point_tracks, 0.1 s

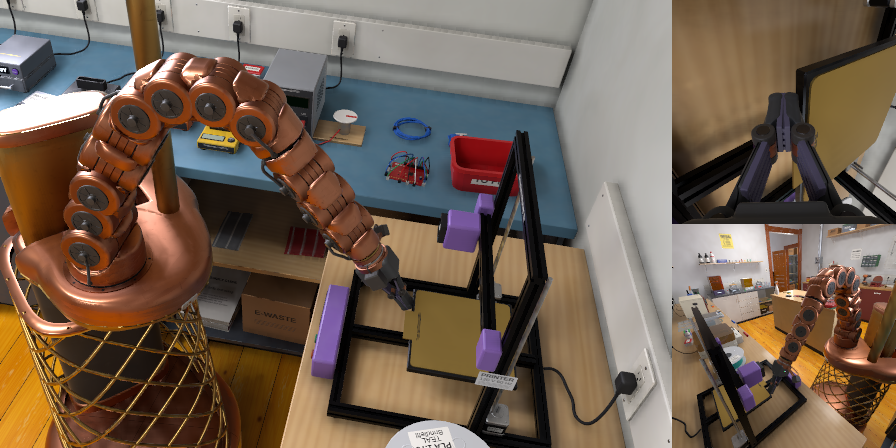R 140 156 1253, 54 68 49, 83 -33 -46, 0. Camera 1873, 7 -75 -66
0: (374.0, 261.5, 1.195)
1: (399.8, 301.6, 1.258)
2: (408.5, 298.9, 1.249)

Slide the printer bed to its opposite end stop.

0: (373.1, 258.0, 1.190)
1: (399.5, 298.5, 1.253)
2: (408.4, 295.6, 1.243)
